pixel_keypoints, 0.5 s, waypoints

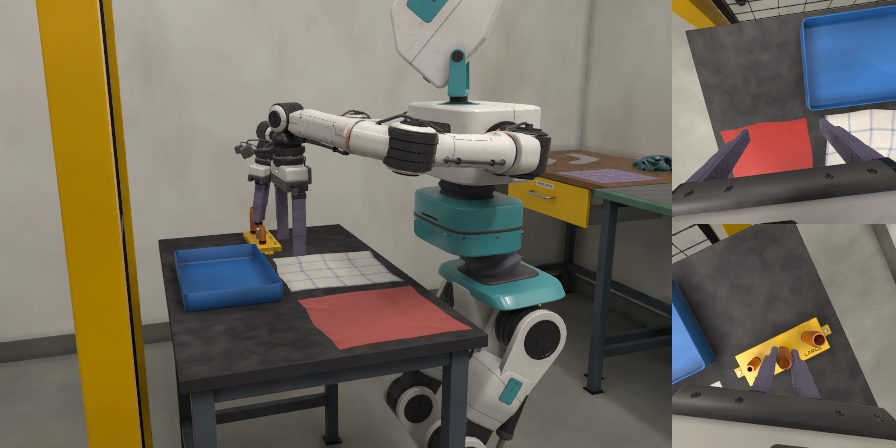R -234 -21 1903, -15 95 28, 29 -23 93, 24. L -96 37 1332, 1 97 24, -32 -22 92, 128. Base. Camera 1313, -1 -97 -24

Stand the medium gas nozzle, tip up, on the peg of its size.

R427437500420495505423493494 B500500500
